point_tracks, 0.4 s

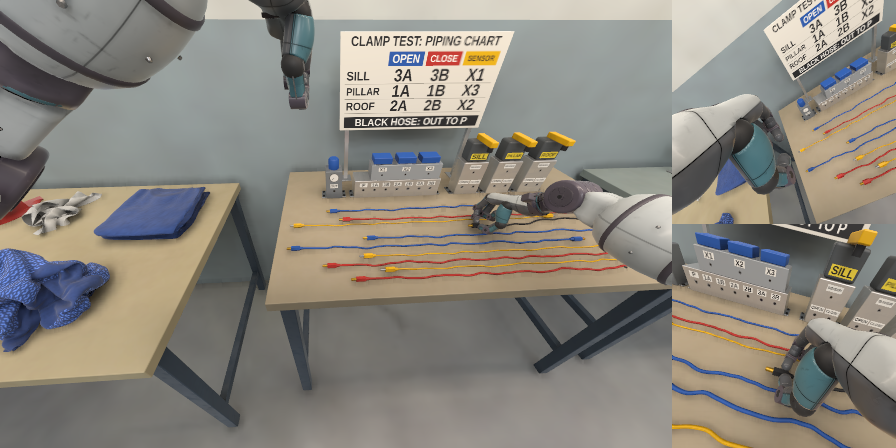R 475 7 788, -34 70 63, -1 -67 74, 1, tips 24 41 134, 28 68 136, 9 56 79. L -58 -196 390, 0 77 64, 7 64 -76, 13, tips 24 -34 133, 26 -81 135, 8 -55 93. Base. Head -4 40. Camera 530, 0 -77 -64
0: (504.7, 197.6, 0.713)
1: (477.7, 227.1, 0.781)
2: (474.8, 222.9, 0.796)
3: (0.024, 0.041, 0.134)
4: (0.028, 0.068, 0.136)
5: (0.009, 0.056, 0.079)
10: (291.7, 7.5, 0.313)
11: (299.8, 107.9, 0.377)
12: (300.7, 102.8, 0.403)
13: (0.024, -0.034, 0.133)
14: (0.026, -0.081, 0.135)
15: (0.008, -0.055, 0.093)
base: (0.000, 0.000, 0.000)
head: (-0.070, 0.699)

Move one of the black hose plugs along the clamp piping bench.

0: (517.2, 201.8, 0.724)
1: (489.5, 230.4, 0.792)
2: (486.6, 226.4, 0.807)
3: (0.025, 0.049, 0.130)
4: (0.029, 0.061, 0.132)
10: (291.9, 7.7, 0.313)
11: (299.9, 108.0, 0.378)
12: (300.8, 102.9, 0.403)
13: (0.024, -0.034, 0.134)
